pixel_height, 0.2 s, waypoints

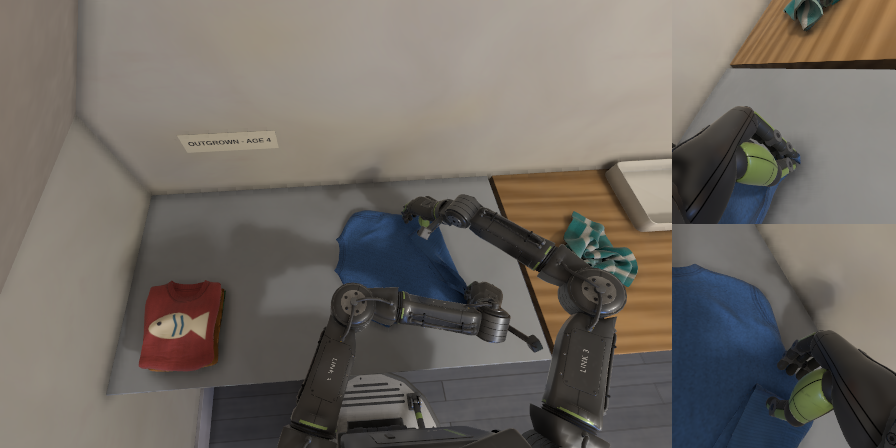R 242 871 453, 3 100 -5, -58 6 81, 38, tips 15 20 124, 21 73 125, 4 73 125, -12 73 122, -28 75 110. L 399 891 208, 1 100 -1, -53 0 -85, 0, tips 15 -40 125, 23 -50 126, 7 -49 126, -13 -47 122, -27 -49 109. Base. Camera 920, 0 89 46, 100 0 0

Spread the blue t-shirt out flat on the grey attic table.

R413224049500500500499t500500500i500500500m500500500r500500500l499500500 L478306029t504465482i496521490m498512493r500500500l500500500 B500500500
